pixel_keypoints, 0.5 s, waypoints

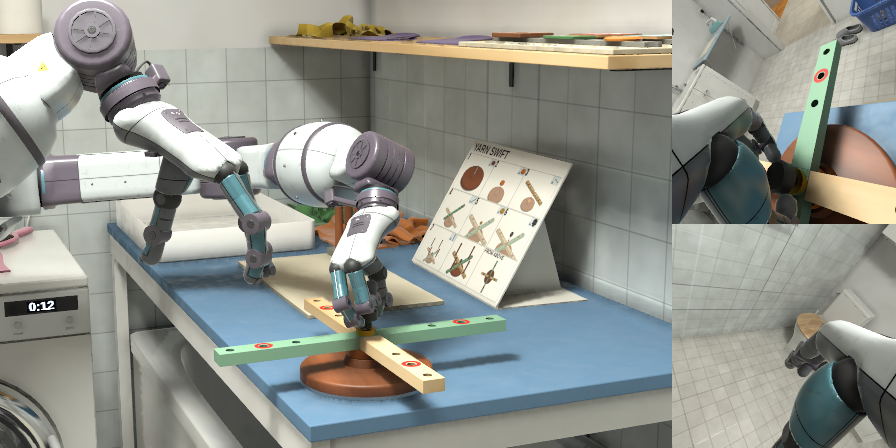R -140 35 1194, 2 98 19, 87 8 -49, 119, tips 21 -14 152, 30 130 154, 6 130 155. L 52 146 1666, 23 97 10, 43 -19 88, 25, tips 24 -26 133, 25 -90 135, 9 -54 93. Camera 547, -1 -98 -19

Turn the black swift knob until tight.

R365380500t500500500 L513531491528637504538649500t500500500i501500500m500500499
